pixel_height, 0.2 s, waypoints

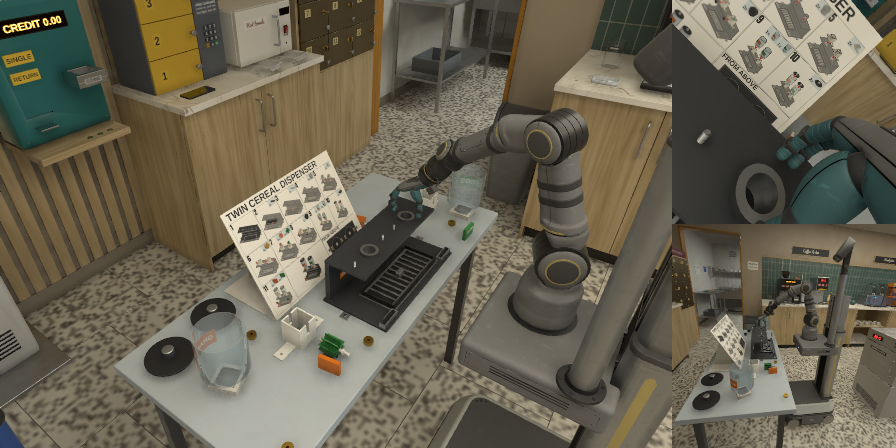R 188 725 1099, 0 100 -4, -81 3 58, 62, tips 13 3 105, 20 76 105, 5 78 105. Base. Camera 887, -1 57 82, 100 1 0

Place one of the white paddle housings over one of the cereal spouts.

R406202186500500500499t500500500i500500500m500497501 B500500500
